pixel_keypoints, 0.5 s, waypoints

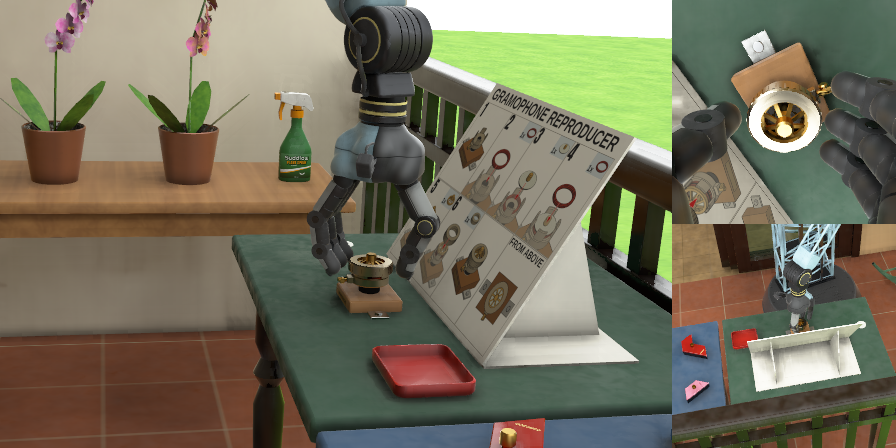R 46 42 1340, -6 96 26, -96 -13 26, 65, tips 0 -45 176, 30 43 178, 0 43 178, -30 43 178. Camera 453, 5 -96 -26

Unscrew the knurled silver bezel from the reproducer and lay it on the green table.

R541411500556552502512543498t500513497i500491499m500491499r500491499
